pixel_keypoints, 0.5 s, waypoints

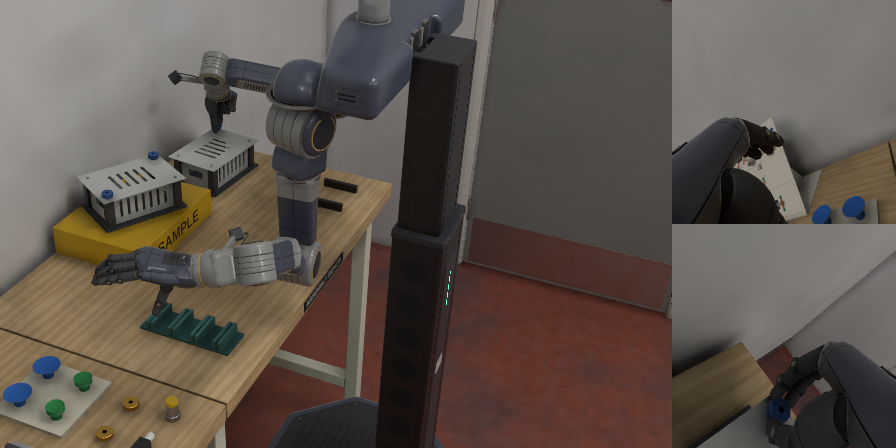R -318 -261 2354, -4 85 53, 0 -53 85, 17, tips 15 32 124, 24 63 125, 6 64 124, -10 43 56, -22 42 51. L -355 116 1534, -67 61 43, 74 59 32, 96, tips 15 12 123, 21 -106 124, 4 -106 125, -13 -107 122, -28 -104 102. Base. Camera 2009, 4 -84 -54

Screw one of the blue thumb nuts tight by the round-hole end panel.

R378289500384356500377346500t500499500i500502500m500501500r500500500l500500500 L335537500322626500267570500 B500500500
